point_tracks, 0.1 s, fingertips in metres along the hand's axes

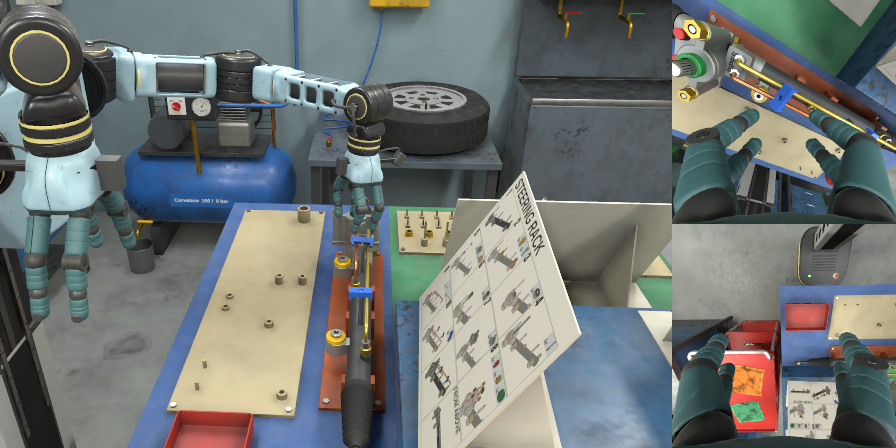R -252 46 646, 0 88 48, 6 -47 88, 112, tips 19 -66 131, 19 66 131, -19 66 131, -19 -66 131. L 37 -13 1212, -9 90 43, 43 43 -80, 51, tips 19 34 131, 19 -34 131, -19 -34 131, -19 34 131. Base. Camera 757, 0 -88 -47
0: (62.7, 158.1, 0.589)
1: (57.9, 306.1, 0.589)
2: (110.7, 235.9, 0.704)
3 thumb: (0.019, -0.066, 0.131)
4 index: (0.019, 0.066, 0.131)
5 middle: (-0.019, 0.066, 0.131)
6 ring: (-0.019, -0.066, 0.131)
10: (361.2, 156.9, 1.160)
11: (363.1, 224.3, 1.184)
12: (346.2, 208.7, 1.240)
13 thumb: (0.019, 0.034, 0.131)
14 index: (0.019, -0.034, 0.131)
15 middle: (-0.019, -0.034, 0.131)
16 ring: (-0.019, 0.034, 0.131)
base: (0.000, 0.000, 0.000)

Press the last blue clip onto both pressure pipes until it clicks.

0: (62.5, 157.9, 0.590)
1: (57.7, 305.9, 0.589)
2: (110.5, 235.8, 0.704)
10: (364.6, 156.5, 1.164)
11: (369.5, 223.6, 1.186)
12: (343.3, 211.1, 1.231)
13 thumb: (0.019, 0.033, 0.131)
16 ring: (-0.019, 0.033, 0.131)
